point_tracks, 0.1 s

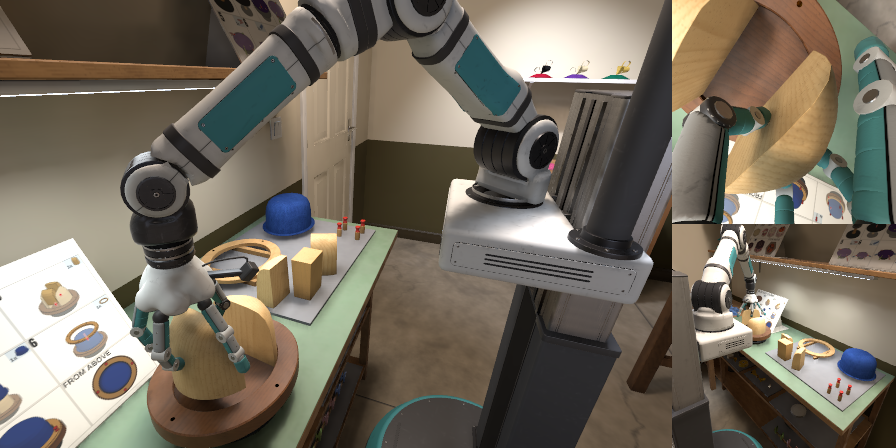R -222 182 510, -2 92 40, -66 29 -70, 49, tips 0 -33 146, 94 -30 144, 18 26 146, -19 27 146, -100 -33 140. Base. Camera 1349, 2 -92 -40
0: (174.5, 275.6, 0.462)
1: (208.8, 331.5, 0.534)
2: (165.2, 356.0, 0.486)
3: (0.000, -0.033, 0.146)
4: (0.094, -0.030, 0.144)
5: (0.018, 0.026, 0.146)
6: (-0.019, 0.027, 0.146)
7: (-0.100, -0.033, 0.140)
base: (0.000, 0.000, 0.000)

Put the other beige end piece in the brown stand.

0: (174.4, 276.6, 0.463)
1: (204.4, 334.7, 0.530)
2: (170.4, 354.0, 0.492)
3: (0.000, -0.010, 0.135)
5: (0.015, 0.007, 0.138)
6: (-0.014, 0.008, 0.138)
7: (-0.101, -0.033, 0.140)
